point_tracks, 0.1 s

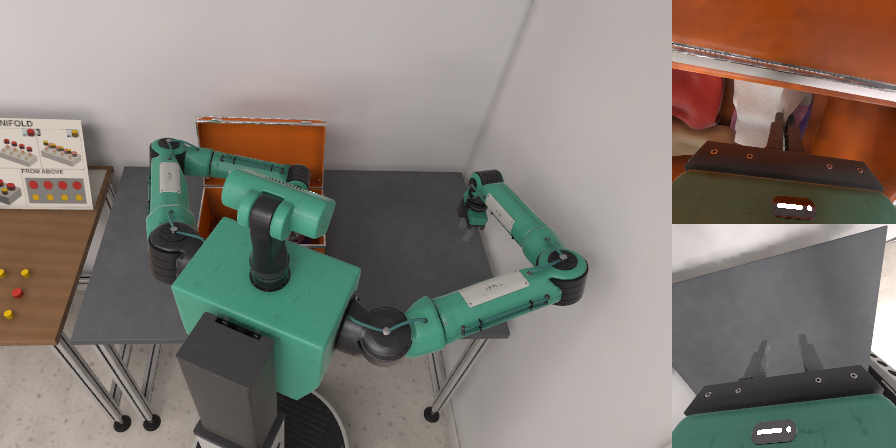R 394 20 1510, -7 63 77, 1 78 -63, 42. L -129 -5 1632, -8 60 80, 100 1 9, 4. Base. Camera 1329, 8 -64 -77
0: (475.7, 203.7, 1.418)
1: (462.4, 221.8, 1.530)
2: (466.0, 237.7, 1.491)
10: (296.4, 198.1, 1.537)
11: (299.5, 221.4, 1.633)
12: (292.2, 221.3, 1.631)
base: (0.000, 0.000, 0.000)

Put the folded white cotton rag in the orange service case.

0: (475.8, 203.7, 1.418)
1: (462.4, 221.8, 1.530)
2: (466.0, 237.7, 1.491)
10: (297.1, 198.5, 1.538)
11: (300.3, 221.8, 1.635)
12: (292.8, 221.7, 1.633)
base: (0.000, 0.000, 0.001)
